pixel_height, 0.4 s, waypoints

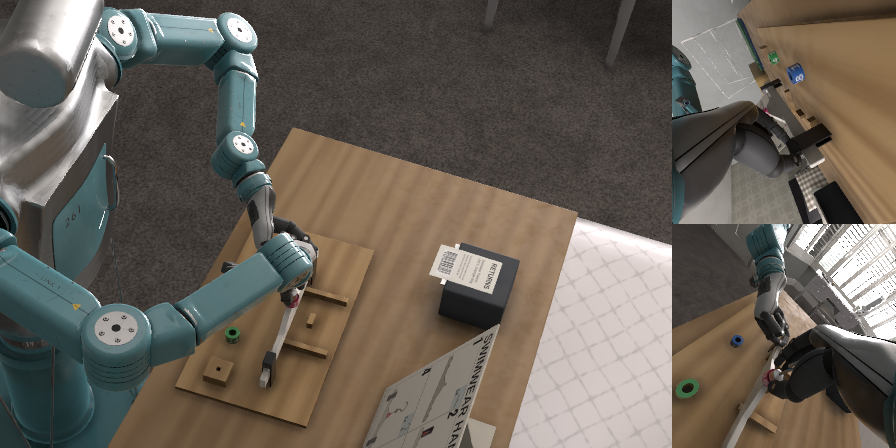R 19 1472 1164, -1 100 0, 32 0 95, 22, tips 15 28 124, 24 65 125, 7 66 126. L 45 1508 1275, 89 37 -27, 29 -1 96, 10, tips 19 -29 124, 19 -64 125, 6 -45 63. Base. Camera 1584, 5 74 67, 100 -6 0

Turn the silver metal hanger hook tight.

R291279137501466499499t500501500i500500500m500500500 L307255072500500501490t505471488i501527488m500500500
